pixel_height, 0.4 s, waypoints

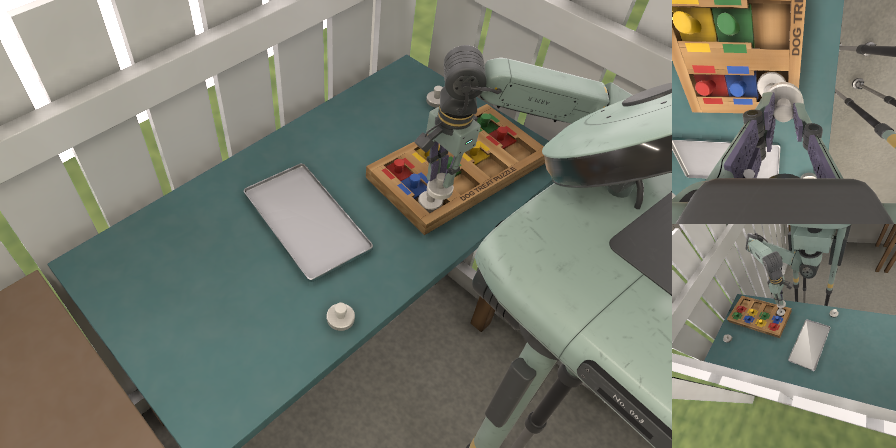R 213 861 824, -1 100 0, 59 0 -81, 21. Base. Camera 996, 0 78 63, 100 0 0

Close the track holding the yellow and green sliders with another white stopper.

R463161114501500499494 B500500500
